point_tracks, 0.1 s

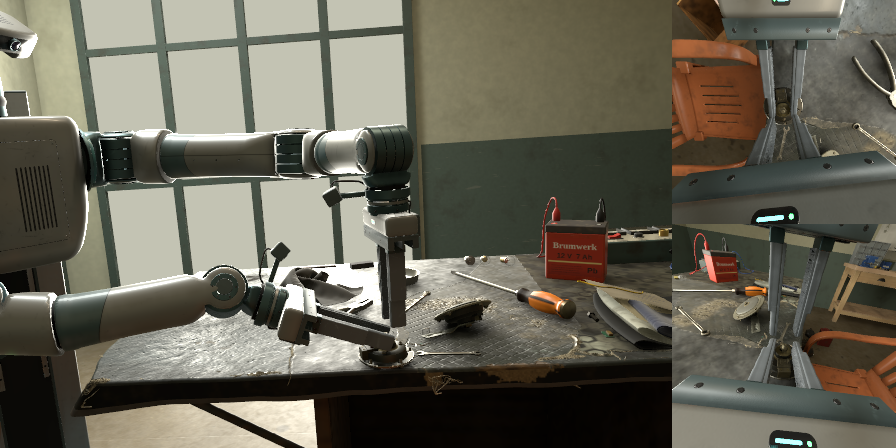R 74 178 855, 95 29 12, 8 17 -98, 30. L 91 143 853, 7 98 17, -22 -16 96, 30. Camera 370, -7 -98 -18
0: (309.4, 315.3, 0.841)
1: (379.6, 329.7, 0.880)
2: (384.7, 341.7, 0.831)
10: (388.7, 239.2, 0.832)
11: (387.6, 308.8, 0.877)
12: (397.9, 318.9, 0.829)

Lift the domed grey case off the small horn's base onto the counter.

0: (309.6, 316.3, 0.841)
1: (381.0, 334.7, 0.866)
2: (383.1, 339.5, 0.846)
10: (388.9, 248.2, 0.835)
11: (384.9, 313.5, 0.897)
12: (401.5, 331.5, 0.816)
